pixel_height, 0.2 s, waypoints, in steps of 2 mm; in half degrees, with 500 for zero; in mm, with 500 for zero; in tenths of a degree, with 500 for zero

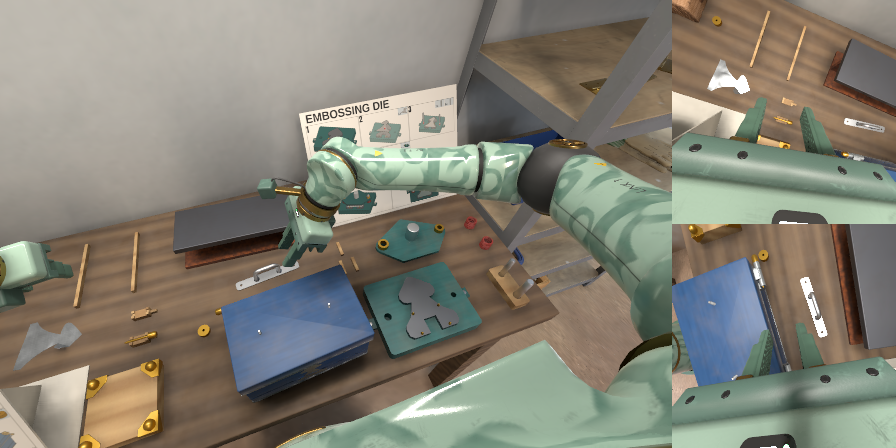R -93 504 332, -46 88 -14, -30 0 96, 31. L -447 429 236, -21 87 44, 90 0 43, 44. Base. Camera 1502, 0 78 62, 100 0 0

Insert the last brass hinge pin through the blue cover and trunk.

R285252499500500500500 L042277536500500500500 B500522500
